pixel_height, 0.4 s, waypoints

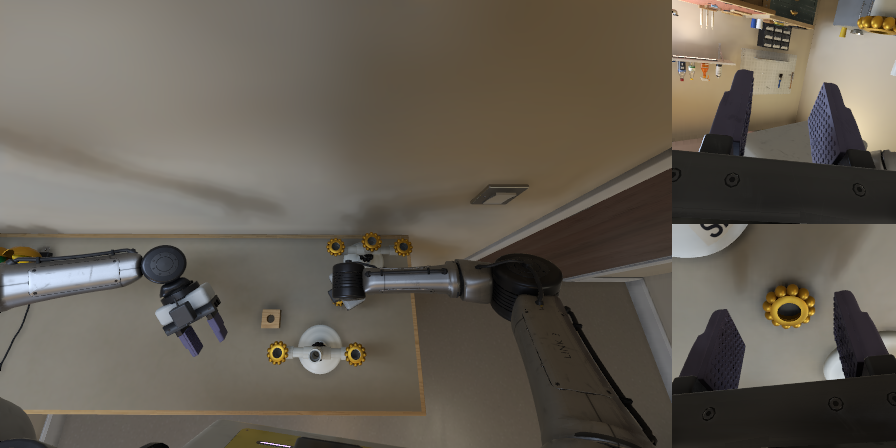R 28 761 94, 0 100 0, 51 0 -86, 66. L -257 587 -22, 44 43 -79, 87 0 49, 43. Base. Head 7 69. Camera 822, 0 93 36, 100 0 0

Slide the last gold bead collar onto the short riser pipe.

R339296033499505500500 L208339235500500500500 B500500500
